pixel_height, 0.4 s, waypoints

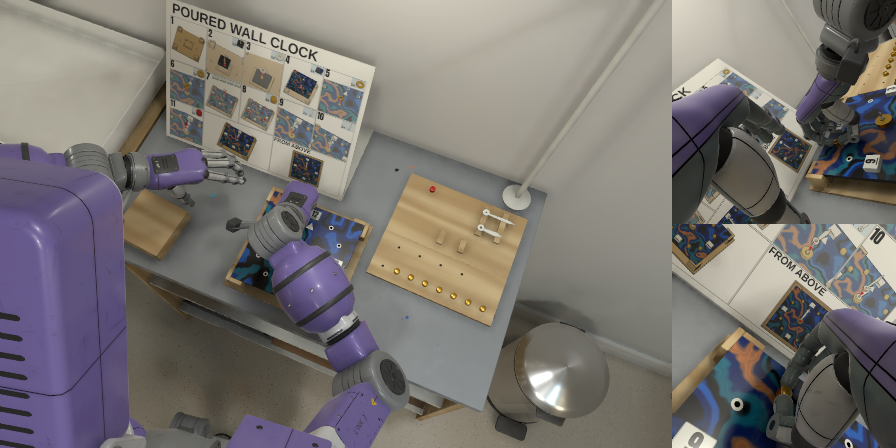R -75 1005 441, 2 100 7, 30 -7 95, 2, tips 18 34 106, 19 57 109, 7 43 67, -10 41 59. L -222 894 441, 36 93 12, -88 37 -29, 96, tips 15 9 124, 21 -102 125, 4 -102 125, -12 -103 122. Base. Camera 1033, 0 92 38, 100 0 0

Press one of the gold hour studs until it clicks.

R296213028500500500509t500492501i500508500m500500501r500500501 L213189139t500500500i500500500m500500500r500500500 B500500500
